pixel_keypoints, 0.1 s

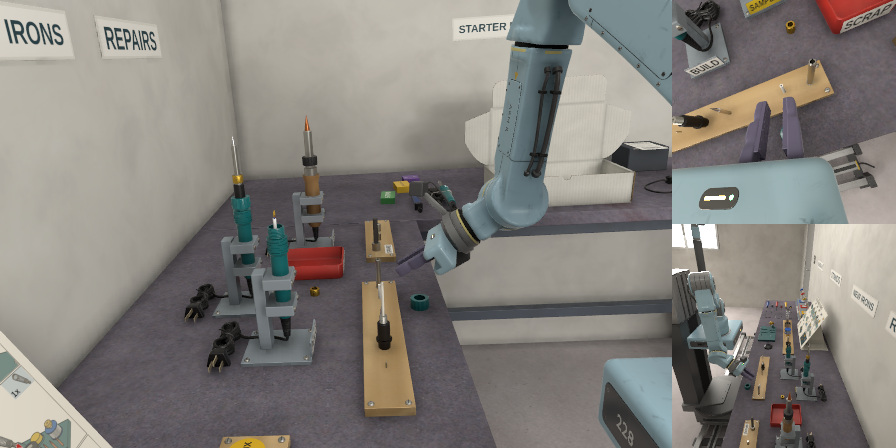R 114 64 831, -77 51 38, 24 -33 92, 16. Base. Camera 404, -7 -95 -31

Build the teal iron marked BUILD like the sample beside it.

R620514514557577515560563514 B500500500
